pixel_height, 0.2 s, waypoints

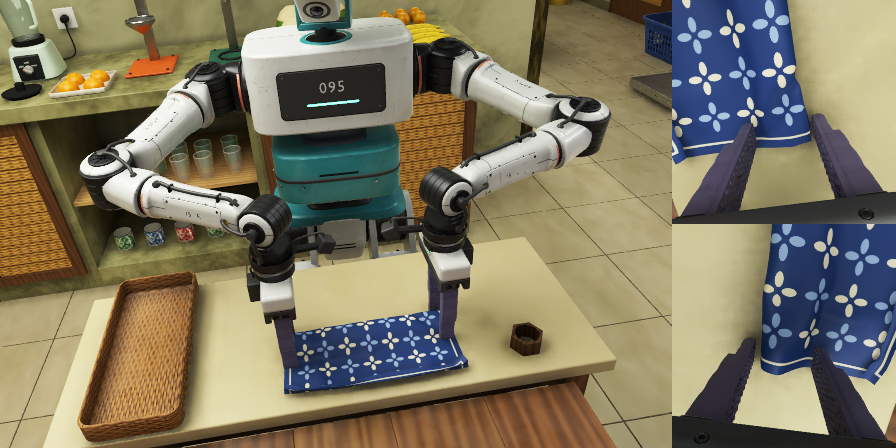R -135 681 654, 0 100 0, 13 0 -99, 56. L 130 680 699, 0 100 0, -13 0 99, 56. Base. Camera 694, -4 55 83, 100 8 0

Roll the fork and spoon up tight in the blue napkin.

R288345013500501500460 L440318014500501500460 B499500500
